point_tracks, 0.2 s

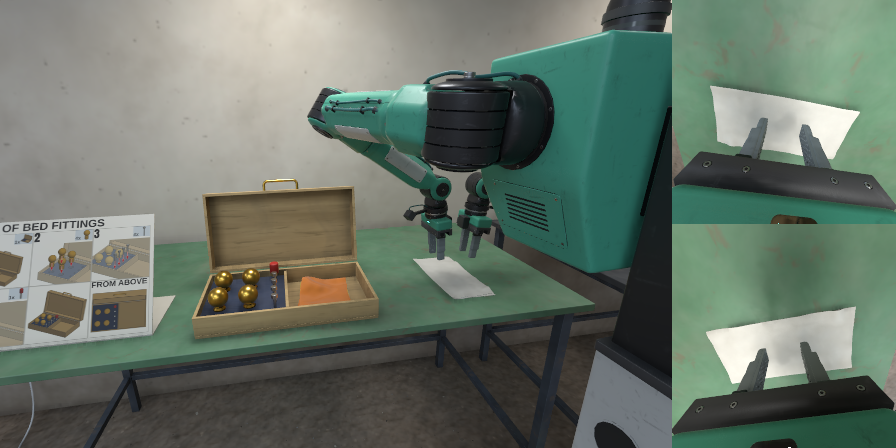R 414 84 1056, -8 95 29, 17 30 -94, 45. L 312 88 1040, 12 94 33, -18 -30 94, 45. Base. Camera 494, -2 -95 -30
0: (474.2, 212.9, 1.020)
1: (461.1, 245.8, 1.086)
2: (472.3, 253.6, 1.025)
10: (434.7, 214.9, 1.001)
11: (430.8, 247.6, 1.070)
12: (440.5, 255.6, 1.010)
base: (0.000, 0.000, 0.000)

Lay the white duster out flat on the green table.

0: (473.7, 217.2, 1.026)
1: (460.7, 249.6, 1.092)
2: (471.7, 257.6, 1.031)
10: (434.2, 219.3, 1.006)
11: (430.4, 251.6, 1.076)
12: (440.0, 259.8, 1.015)
